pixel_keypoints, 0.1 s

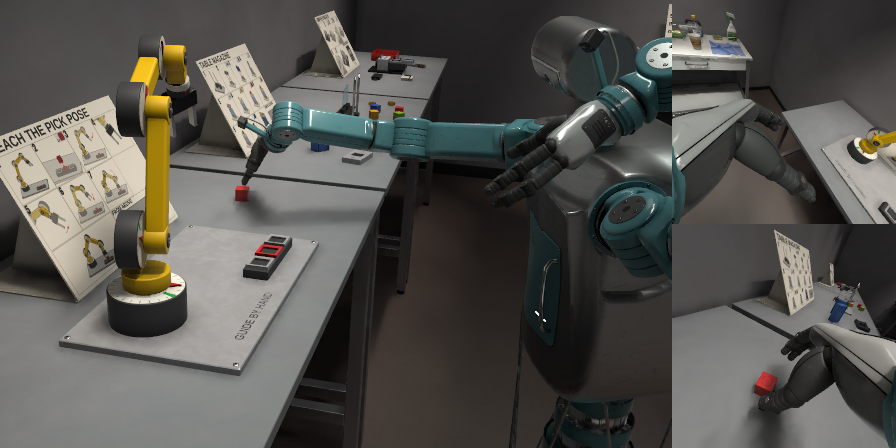R -208 -124 1715, -49 77 41, 5 -45 89, 73, tips 15 3 125, 21 91 125, 4 91 125. L 215 -66 907, -70 39 60, 39 -49 78, 96, tips 15 12 123, 21 -106 124, 4 -106 125. Base. Camera 595, 5 -93 -37

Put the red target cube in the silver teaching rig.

R432374507407444512413426501t500510499i500487500m500488500 L755354500 B500500500
